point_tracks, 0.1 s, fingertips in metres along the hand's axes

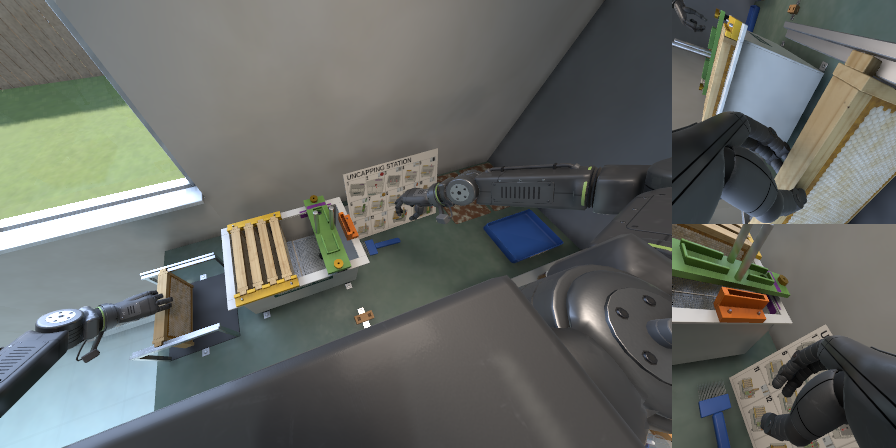R 217 -29 694, 0 54 84, -81 -49 31, 24, tips 13 21 104, 20 57 105, 5 57 105, -9 34 56, -18 33 50. L -524 243 672, -14 15 98, -95 27 -18, 21, tips 13 -22 104, 20 -56 105, 5 -56 105, -8 -34 53, -18 -33 48. Base. Head -19 57. Camera 865, 0 -54 -84
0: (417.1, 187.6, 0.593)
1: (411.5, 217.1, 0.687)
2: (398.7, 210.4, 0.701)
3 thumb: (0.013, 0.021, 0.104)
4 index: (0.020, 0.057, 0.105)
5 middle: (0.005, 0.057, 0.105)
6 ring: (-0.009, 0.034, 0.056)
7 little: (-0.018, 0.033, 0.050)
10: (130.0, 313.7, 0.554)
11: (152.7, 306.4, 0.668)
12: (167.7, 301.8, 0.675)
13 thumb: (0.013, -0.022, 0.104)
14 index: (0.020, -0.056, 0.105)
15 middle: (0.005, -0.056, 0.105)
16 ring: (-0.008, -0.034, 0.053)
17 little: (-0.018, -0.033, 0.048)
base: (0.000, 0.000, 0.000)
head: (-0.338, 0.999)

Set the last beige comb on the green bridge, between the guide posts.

6 ring: (-0.009, 0.034, 0.055)
7 little: (-0.017, 0.033, 0.050)
10: (129.4, 313.6, 0.553)
11: (155.0, 305.5, 0.668)
12: (164.5, 302.5, 0.673)
13 thumb: (0.015, -0.047, 0.094)
14 index: (0.018, -0.042, 0.100)
15 middle: (0.005, -0.041, 0.099)
16 ring: (-0.008, -0.034, 0.051)
17 little: (-0.017, -0.033, 0.046)
head: (-0.336, 0.999)
